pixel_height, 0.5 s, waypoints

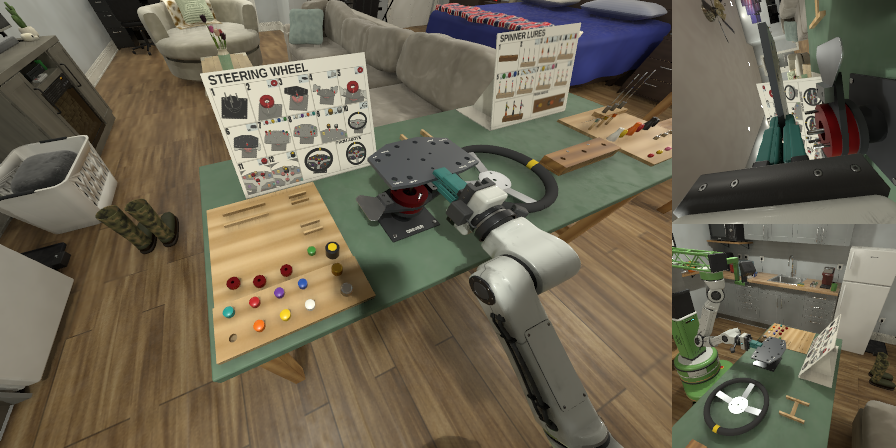R 221 308 375, -38 1 92, 0 100 -1, 8. Base. Camera 443, 0 78 63, 100 0 0

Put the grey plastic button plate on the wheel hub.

R430195115500499500492
